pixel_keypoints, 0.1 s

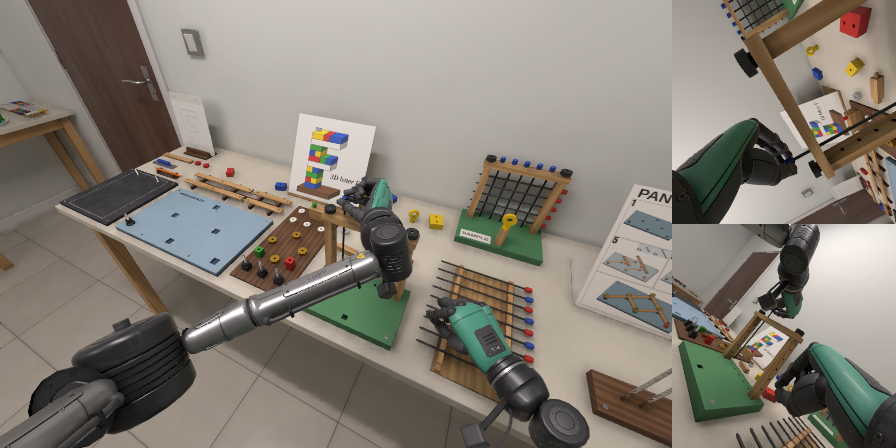R 185 174 539, -27 6 96, -25 -97 -1, 0, tips 14 38 123, 18 49 125, 6 44 68, -10 41 60, -21 40 55. L 24 -51 585, -67 -31 67, -73 41 -54, 5, tips 18 -36 126, 20 -59 127, 4 -53 124, -9 -33 68, -20 -33 62. Base. Head 0 35. Camera 1354, 0 -77 -64

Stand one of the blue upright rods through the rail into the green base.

R643664500t500502499i499502500m500500501r500500500l500499501 L556490503507467506514461500t501488497i500511496m500500500r500500499l501500500 B500500500
